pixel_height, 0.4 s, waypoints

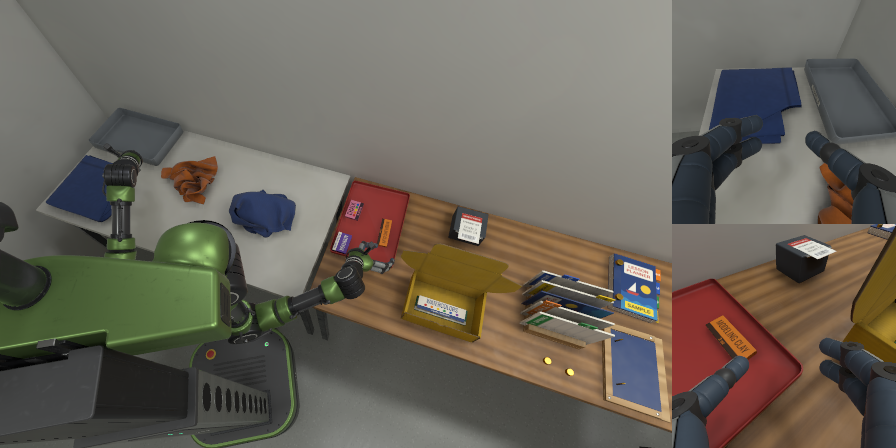R 149 1118 500, 71 57 42, 56 -10 -82, 67, tips 0 -42 146, 12 41 147, -12 42 147. L -804 991 809, -71 58 41, 50 0 87, 40, tips 0 29 145, 12 -28 147, -12 -28 147. Base. Camera 1228, -1 87 49, 100 1 0

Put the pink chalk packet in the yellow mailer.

R364223081498443498501t500500500i500500500m500500500 L119163237500500500499t500500500i500500499m500500499 B500500500
